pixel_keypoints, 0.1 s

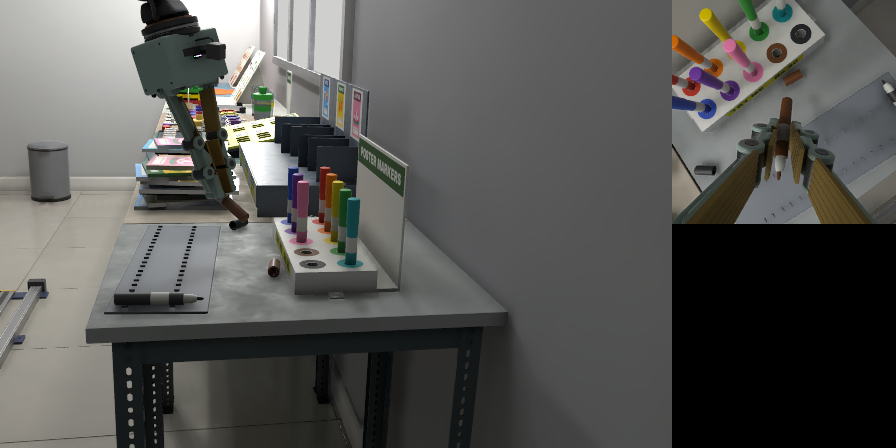R -196 -70 1137, 25 94 24, -56 34 -76, 16. Base. Camera 388, 4 -96 -27

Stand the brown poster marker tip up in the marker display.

R379328489401431493392437505 B500500500
